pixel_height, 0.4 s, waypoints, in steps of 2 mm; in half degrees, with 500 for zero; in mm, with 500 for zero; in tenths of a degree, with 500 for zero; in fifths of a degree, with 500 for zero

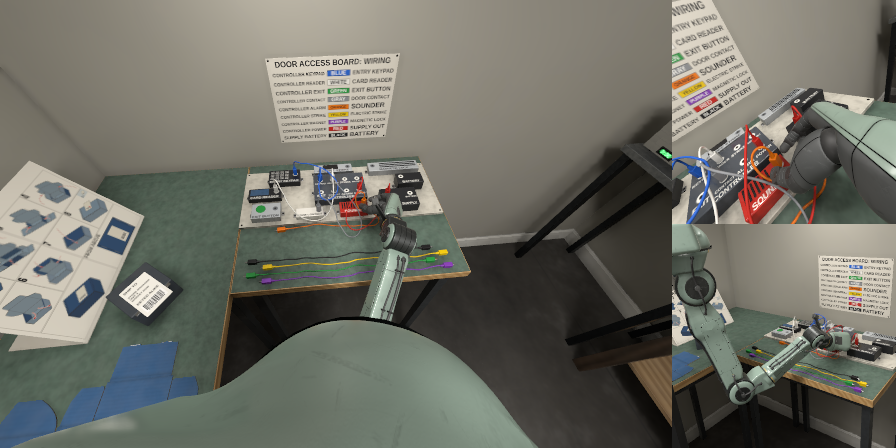R 110 653 581, -58 56 60, 75 6 66, 15, tips 19 31 148, 20 79 150, 8 52 90, -13 48 80. Base. Head 14 53. Camera 1568, 0 80 60, 100 0 0

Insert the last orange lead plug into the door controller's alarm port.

R374187503497486494497t500503500i500500500m500500500r500500500 B500500500 E499500
